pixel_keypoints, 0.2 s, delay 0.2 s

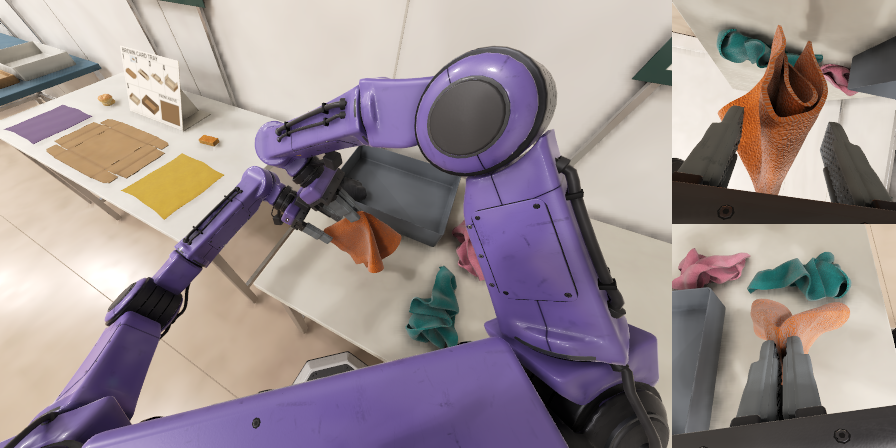R 40 -24 515, 70 60 38, -36 76 -54, 8. L -11 9 596, 84 51 16, 36 -76 54, 64. Base. Head -11 54. Camera 1489, 0 -58 -81

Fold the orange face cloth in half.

R473433512517470511516481517 L453479506500485510493524507 B500500500 E501500
